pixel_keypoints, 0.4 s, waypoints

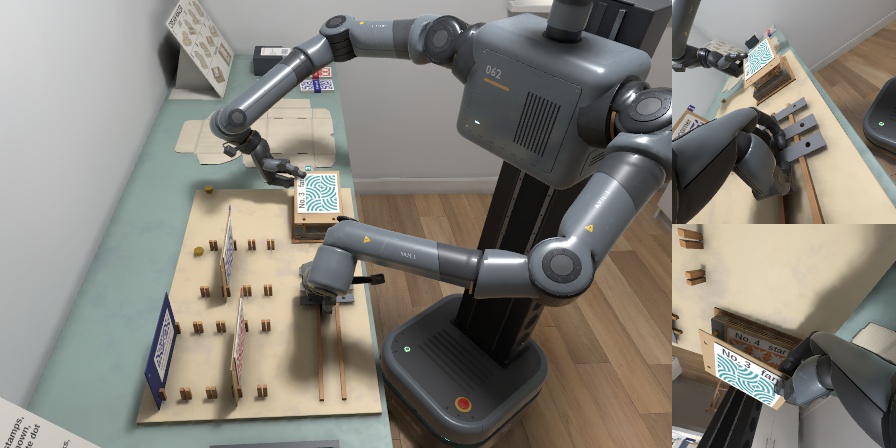R -90 -119 1236, 97 23 -7, -10 64 76, 0, tips 17 39 123, 24 55 125, 6 54 124, -14 42 56. L -25 160 1035, -4 76 65, 26 64 -73, 8, tips 17 -29 108, 25 -63 109, 6 -44 74, -13 -40 67. Base. Camera 814, 3 -76 -65

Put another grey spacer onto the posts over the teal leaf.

R418413500464424500463433500t504526488i499485494m500488494r500500500 L488555499489621501486610497t501499499i500504499m500500498r500500498 B500500500
